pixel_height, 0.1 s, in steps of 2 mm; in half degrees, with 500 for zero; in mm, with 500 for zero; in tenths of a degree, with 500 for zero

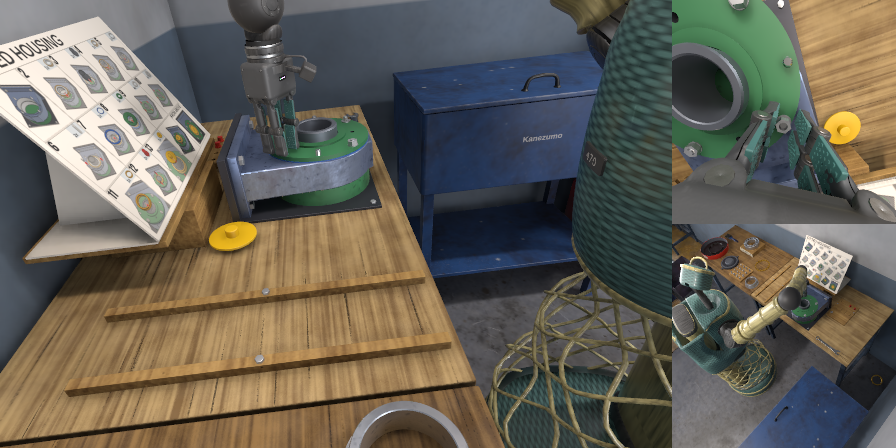R -131 282 716, 0 100 0, -50 0 -87, 24. Base. Camera 1266, -5 55 83, 100 9 0

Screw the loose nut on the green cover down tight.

R279141492500500500500 B500500500
